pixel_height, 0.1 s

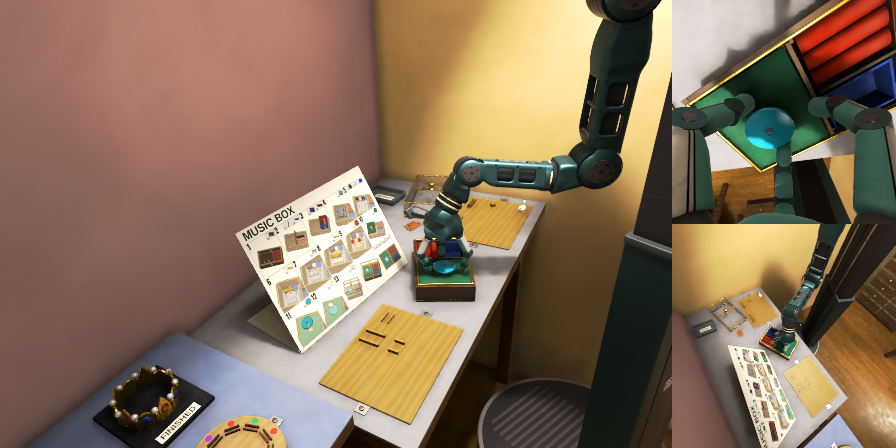R 202 672 975, 3 100 9, 92 -6 39, 65, tips 0 -43 153, 32 18 151, -37 21 152. Base. Camera 734, -5 48 87, 99 10 0

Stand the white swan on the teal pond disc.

R442260062500500500504t500500500i504503501m500500500 B500500500
